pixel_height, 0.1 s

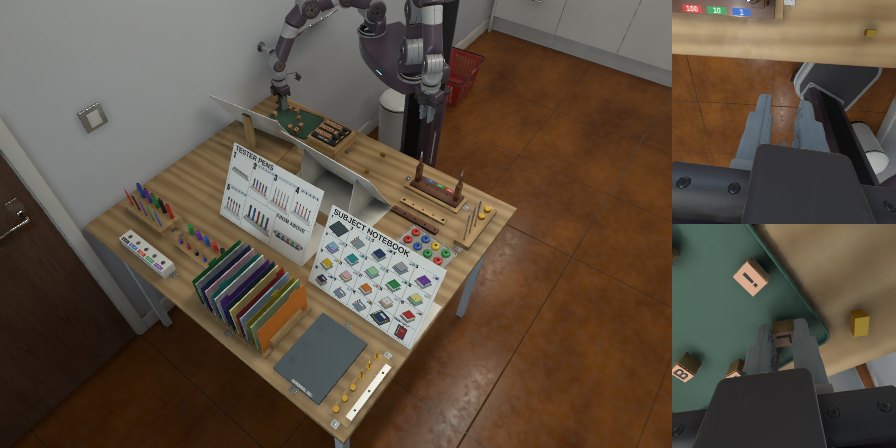R -292 1391 1881, 0 100 -1, -54 0 84, 19. L 306 1151 1466, 1 100 0, -70 1 72, 23. Base. Camera 1420, -2 77 64, 100 3 0

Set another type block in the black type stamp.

R282102044500500500494 L426116269 B500500500
